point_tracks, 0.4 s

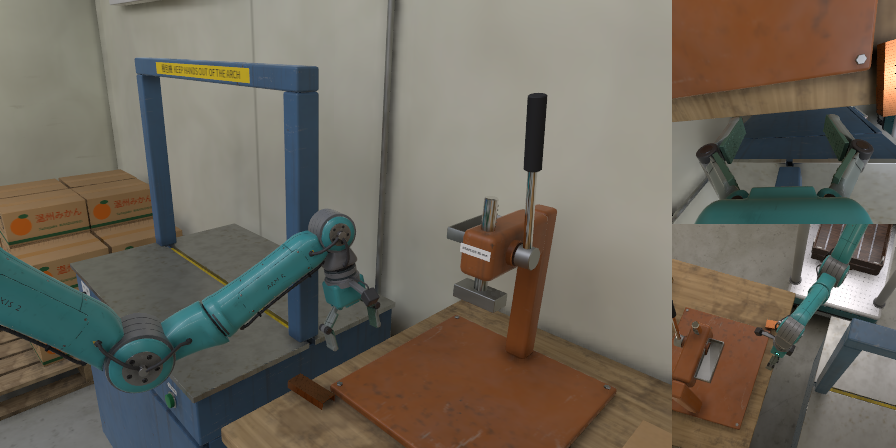R 39 230 997, 20 94 29, -81 32 -49, 96. Camera 602, 1 -94 -34
0: (342.4, 282.9, 0.963)
1: (375.9, 323.9, 1.026)
2: (330.7, 348.8, 0.969)

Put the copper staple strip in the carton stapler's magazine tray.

0: (339.1, 282.7, 0.956)
1: (367.5, 328.1, 1.006)
2: (334.9, 343.1, 0.979)
